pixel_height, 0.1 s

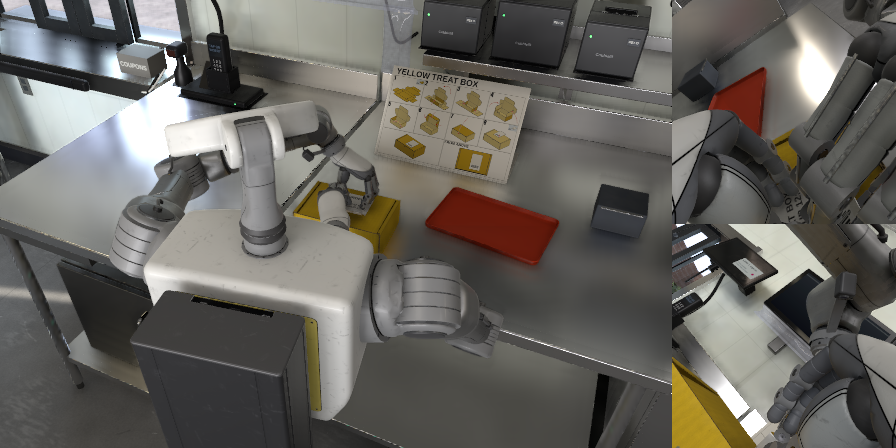R -12 864 1167, 20 56 81, -20 -78 59, 16, tips 16 34 134, 25 65 135, 6 66 135, -11 63 131. L 40 881 1205, -1 100 -2, -97 0 26, 22, tips 15 -31 134, 25 -69 135, 6 -69 135, -11 -70 131. Base. Camera 973, -1 62 78, 100 1 0

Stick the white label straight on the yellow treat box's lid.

R335204110498500501505t499497499i500501500m500501500r500505501 L355201090500500500499t500499500i500500500m500499501r500500500 B500500500
